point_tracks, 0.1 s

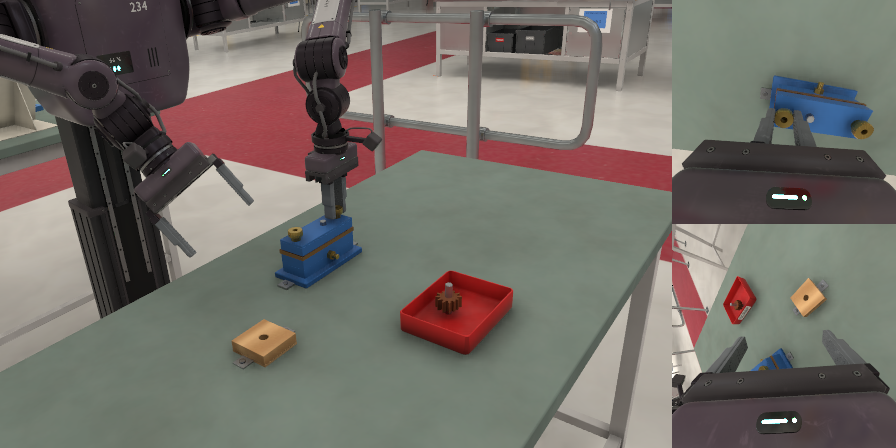R -184 0 922, 66 74 12, -75 66 1, 110. L -1 -29 1153, 6 91 42, -56 38 -74, 25. Base. Camera 552, -6 -91 -42
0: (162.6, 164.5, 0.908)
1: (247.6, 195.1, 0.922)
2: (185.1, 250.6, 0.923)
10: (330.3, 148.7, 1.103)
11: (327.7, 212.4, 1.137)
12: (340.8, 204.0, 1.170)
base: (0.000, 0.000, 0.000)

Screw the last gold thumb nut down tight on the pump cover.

0: (162.8, 164.6, 0.908)
1: (247.8, 195.3, 0.922)
2: (185.3, 250.8, 0.923)
10: (330.7, 148.7, 1.102)
11: (330.1, 209.4, 1.148)
12: (339.2, 206.9, 1.157)
